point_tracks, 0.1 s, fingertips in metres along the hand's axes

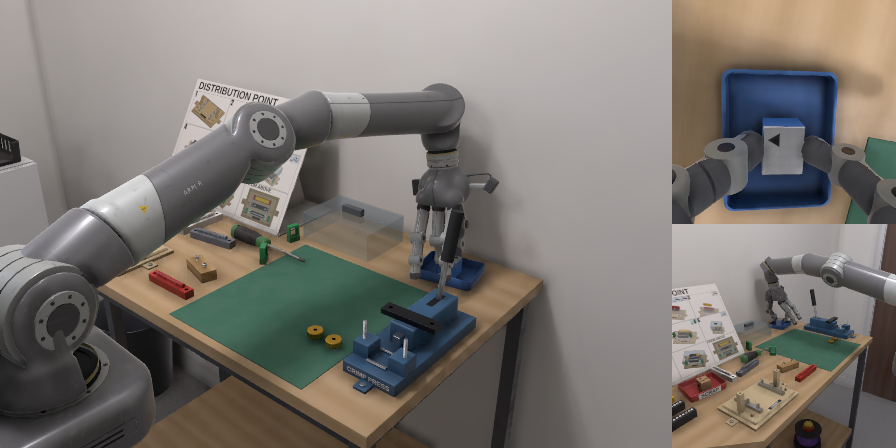R 223 61 1282, 12 97 23, -52 25 -82, 24, tips 0 -26 176, 30 100 174, 0 22 178, -30 99 174. Camera 637, 0 -91 -42
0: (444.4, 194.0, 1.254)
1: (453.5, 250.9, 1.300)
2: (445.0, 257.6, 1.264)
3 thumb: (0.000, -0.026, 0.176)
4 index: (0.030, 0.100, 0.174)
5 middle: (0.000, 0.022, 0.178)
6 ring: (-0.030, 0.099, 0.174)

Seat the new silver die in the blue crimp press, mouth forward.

0: (444.1, 185.3, 1.247)
1: (451.9, 243.9, 1.287)
2: (446.4, 248.2, 1.263)
3 thumb: (0.000, -0.010, 0.170)
4 index: (0.030, 0.096, 0.176)
5 middle: (0.000, -0.002, 0.168)
6 ring: (-0.030, 0.096, 0.176)
